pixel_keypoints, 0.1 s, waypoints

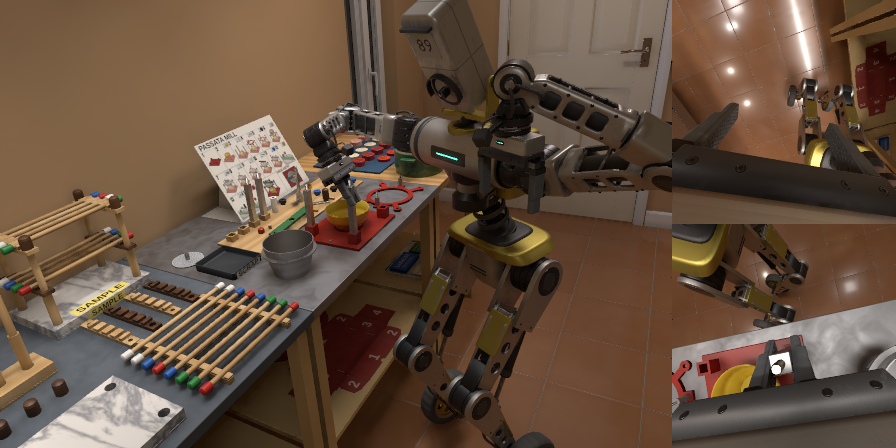R 50 -67 1448, 50 86 14, -51 42 -75, 18. L 314 -51 935, 10 90 43, -46 -34 82, 110. Base. Camera 709, -10 -90 -43

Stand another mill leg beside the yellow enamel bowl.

R496409501519463496515466506 L673361500 B500500501
